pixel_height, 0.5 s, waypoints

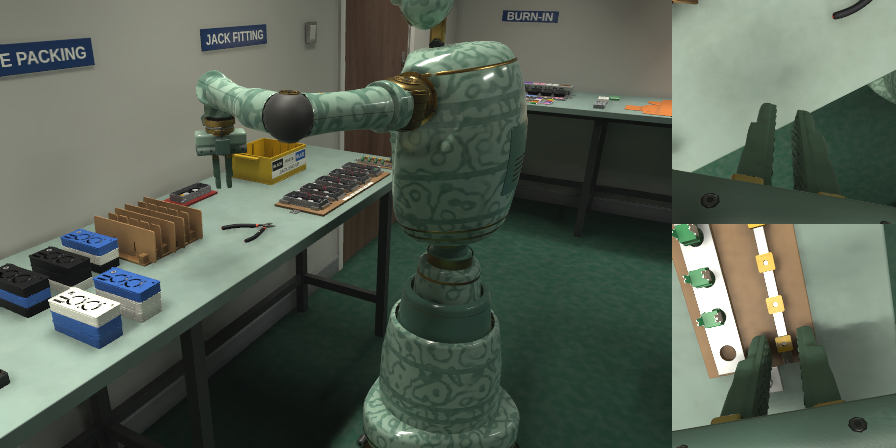R 225 583 2043, -23 96 13, 49 1 87, 20. L -260 414 1243, -1 100 0, 96 1 29, 13. Base. Camera 607, 0 38 92, 100 0 0

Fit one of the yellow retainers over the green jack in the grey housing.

R394157028499500499480 L223181194 B500500500
